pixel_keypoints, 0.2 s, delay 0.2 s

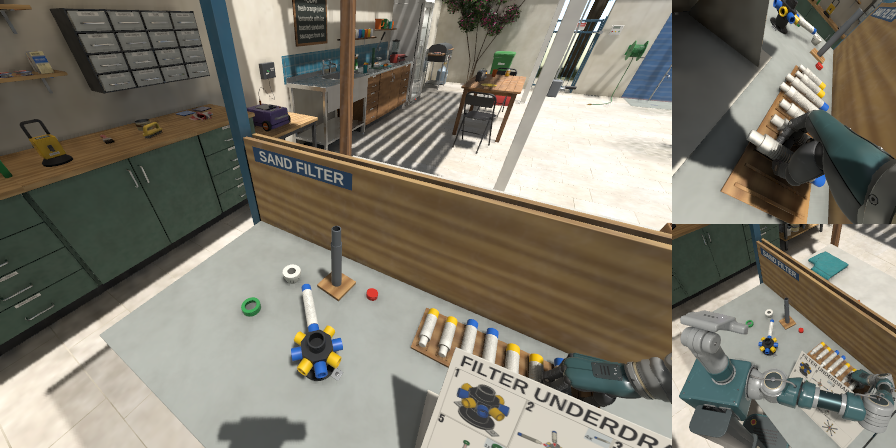R 499 379 577, 0 79 61, -86 -31 41, 22, tips 15 28 124, 24 66 125, 6 66 124, -10 40 64, -22 39 58. Base. Camera 683, 0 -79 -61

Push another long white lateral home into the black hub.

R770696438743743451726734440t503527490i498485495m499488495r500500496l501501497 B500500500
